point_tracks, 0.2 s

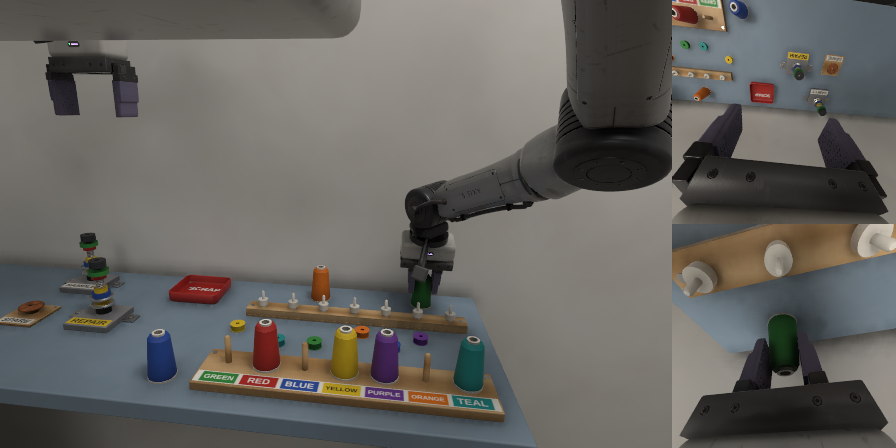R 170 114 811, 1 86 51, -99 -6 12, 33. L -365 -176 629, -2 96 27, -98 -8 19, 94. Base. Camera 378, 2 -96 -27
0: (428.4, 229.1, 0.750)
1: (435.5, 282.2, 0.808)
2: (408.0, 280.1, 0.814)
10: (84.2, 20.9, 0.597)
11: (63.3, 106.3, 0.640)
12: (128.4, 108.1, 0.619)
base: (0.000, 0.000, 0.000)

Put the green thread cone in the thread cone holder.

0: (428.1, 227.0, 0.748)
1: (433.8, 280.3, 0.807)
2: (409.2, 278.4, 0.812)
10: (84.2, 20.8, 0.597)
11: (63.2, 106.2, 0.640)
12: (128.4, 108.1, 0.619)
